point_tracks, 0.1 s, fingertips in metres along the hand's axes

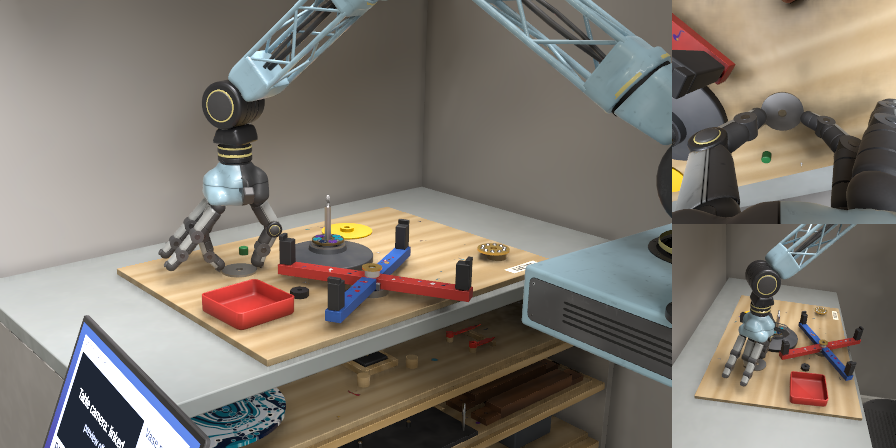R -176 59 1578, -1 96 29, -96 7 -27, 46, tips 0 -36 176, 30 120 161, 0 34 178, -30 124 158. Camera 559, 0 -96 -29
0: (235.0, 191.2, 1.544)
1: (254.9, 254.6, 1.587)
2: (218.2, 257.8, 1.569)
3 thumb: (0.000, -0.036, 0.176)
4 index: (0.030, 0.120, 0.161)
5 middle: (0.000, 0.034, 0.178)
6 ring: (-0.030, 0.124, 0.158)

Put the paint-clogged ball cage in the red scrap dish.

0: (235.2, 185.8, 1.541)
1: (256.3, 249.4, 1.585)
2: (217.3, 252.7, 1.566)
3 thumb: (0.000, -0.038, 0.176)
4 index: (0.030, 0.126, 0.156)
5 middle: (0.000, 0.036, 0.178)
6 ring: (-0.030, 0.125, 0.157)
